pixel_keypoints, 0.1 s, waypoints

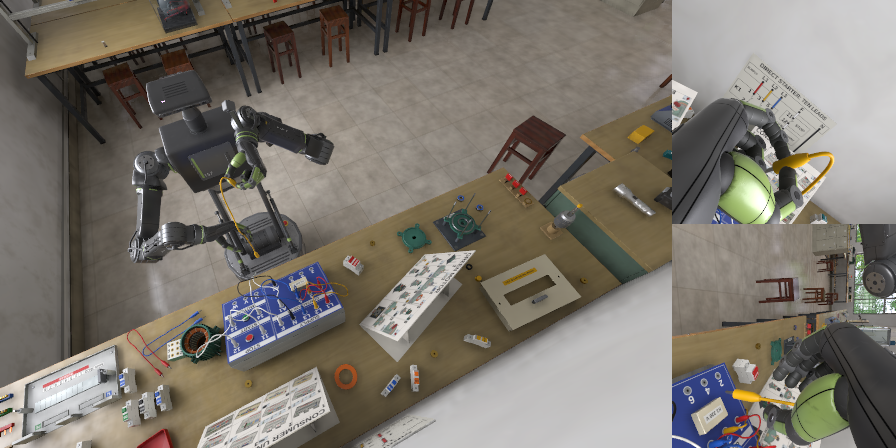R -322 72 1054, 61 62 49, 46 -78 42, 25, tips 15 27 124, 21 67 126, 4 67 126, -12 68 121, -28 70 110. L -262 -91 788, -47 86 -21, -87 -41 29, 0, tips 20 -35 107, 22 -56 107, 6 -45 63, -10 -43 56, -22 -42 51. Base. Camera 2018, -4 -51 -86

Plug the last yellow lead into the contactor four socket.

R387508533410548528419530531t500500500i500501499m500501500r500500500l500500500 L423391500t501490496i499510493m500500500r500501500l500500500 B500499500
